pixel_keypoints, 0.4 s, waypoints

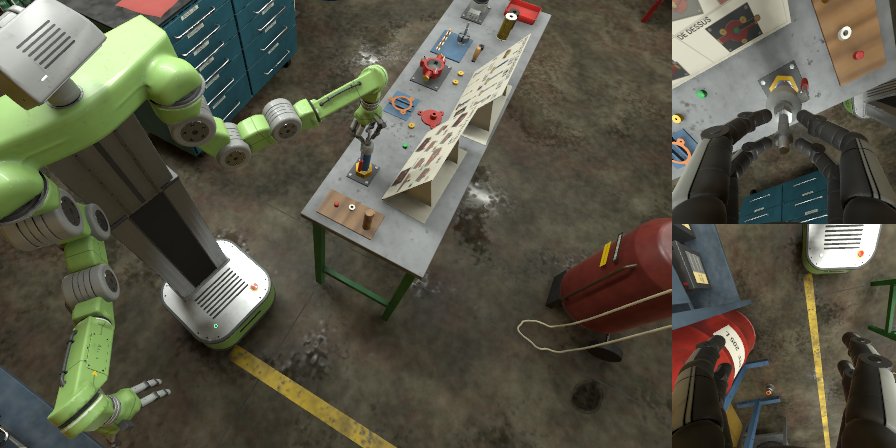R -489 465 921, -3 46 88, 65 -67 37, 126, tips 18 -74 147, 18 74 147, -18 74 147, -18 -74 147. L 108 -325 1362, -3 47 88, -86 44 -26, 27, tips 19 21 146, 18 -21 147, -18 -22 146, -18 21 147. Base. Camera 1261, 3 -47 -88

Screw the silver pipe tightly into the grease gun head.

R279777500277817500327742500 L532330501525369502533364500t500495500i500505500m500505500r500495500 B500500500
